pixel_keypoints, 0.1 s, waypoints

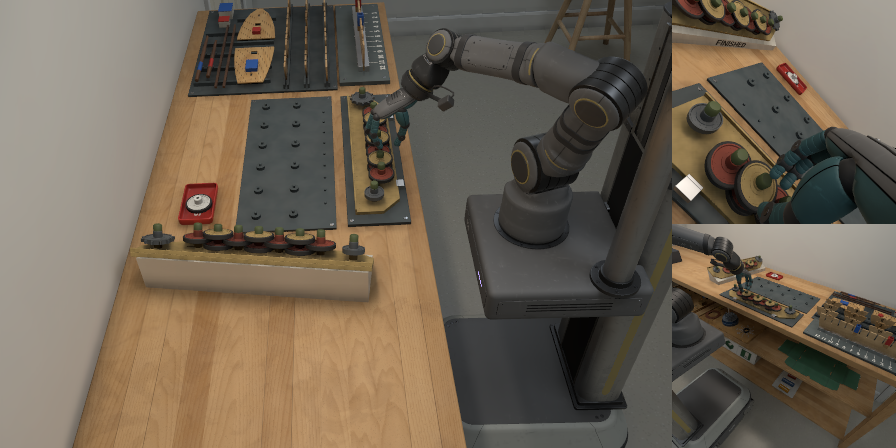R 104 -163 1307, 4 73 68, -100 4 1, 22, tips 13 22 104, 20 56 105, 5 57 105. Base. Camera 1673, -4 -73 -68

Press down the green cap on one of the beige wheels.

R552304505562380504539382504t500500500i500500500m500501501 B501501500
